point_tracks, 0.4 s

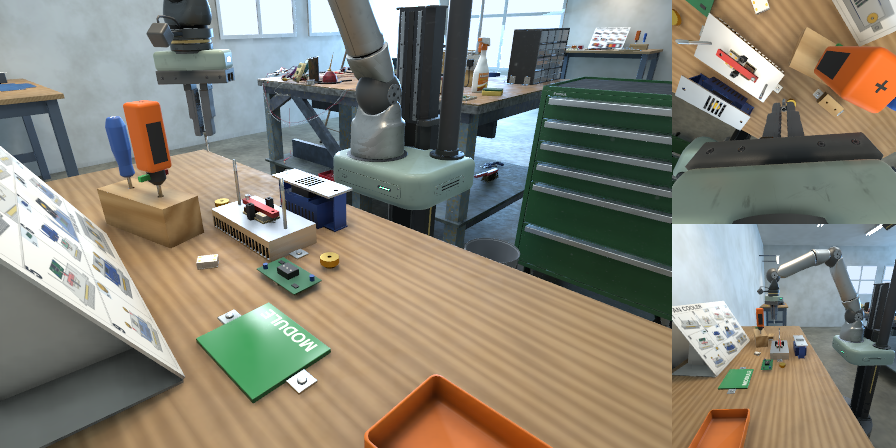R -221 -162 701, 3 91 42, -100 0 7, 8. Base. Camera 321, -2 -91 -42
0: (191.5, 49.9, 0.650)
1: (211.7, 126.8, 0.700)
2: (195.7, 127.0, 0.702)
base: (0.000, 0.000, 0.000)

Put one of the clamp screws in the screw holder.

0: (159.3, 57.3, 0.704)
1: (176.2, 128.9, 0.750)
2: (169.2, 127.7, 0.760)
